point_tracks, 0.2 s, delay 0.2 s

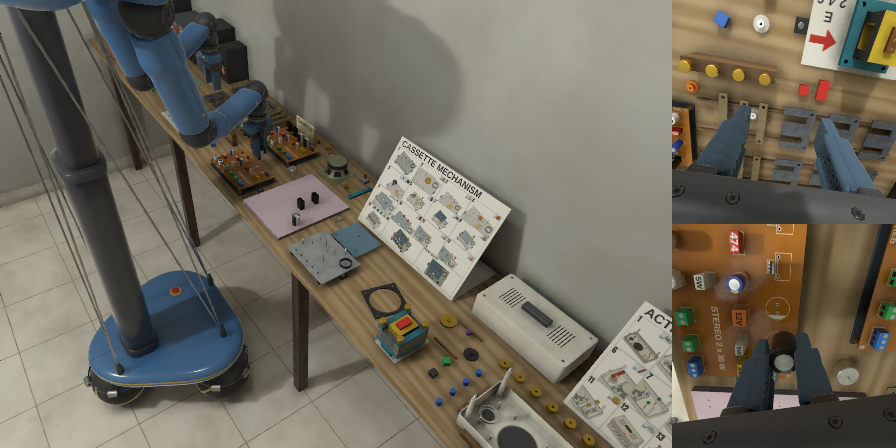R -266 -253 1790, -4 76 65, 65 -48 60, 23. L -464 -533 1941, -5 76 65, -57 -56 60, 60. Base. Camera 1068, 4 -76 -65
0: (256.6, 119.7, 1.712)
1: (254.1, 152.8, 1.777)
2: (263.2, 148.0, 1.802)
10: (208.5, 51.0, 1.862)
11: (207.6, 77.9, 1.965)
12: (216.7, 86.1, 1.917)
base: (0.000, 0.000, 0.000)

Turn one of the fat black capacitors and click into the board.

0: (251.9, 122.0, 1.730)
1: (251.3, 153.1, 1.803)
2: (256.6, 151.3, 1.813)
